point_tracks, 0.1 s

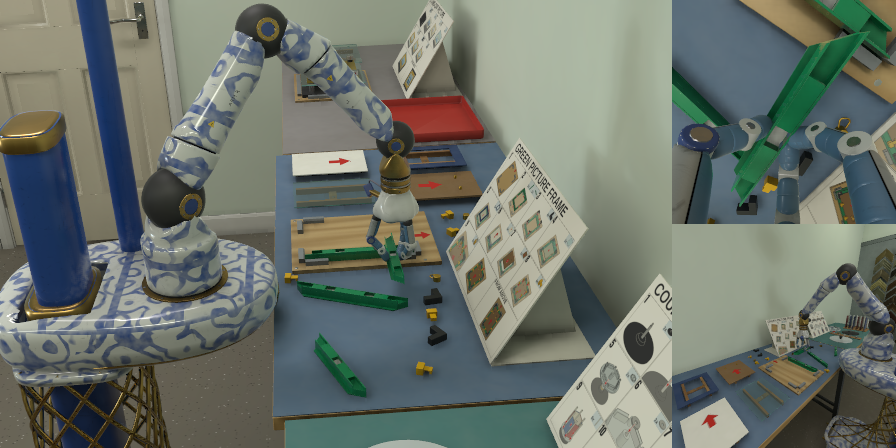R 124 63 1706, 4 89 45, 100 -7 5, 11, tips 0 -20 145, 5 9 141, -6 8 141. Base. Camera 901, -4 -89 -45
0: (394.7, 200.6, 1.652)
1: (387.9, 254.0, 1.705)
2: (402.6, 252.9, 1.707)
3: (0.000, -0.020, 0.145)
4: (0.005, 0.009, 0.141)
5: (-0.006, 0.008, 0.141)
base: (0.000, 0.000, 0.000)

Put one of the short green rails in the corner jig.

0: (395.3, 189.1, 1.700)
1: (389.6, 241.1, 1.753)
2: (402.1, 240.1, 1.755)
3: (0.000, 0.006, 0.131)
4: (-0.012, -0.008, 0.126)
5: (0.012, -0.008, 0.125)
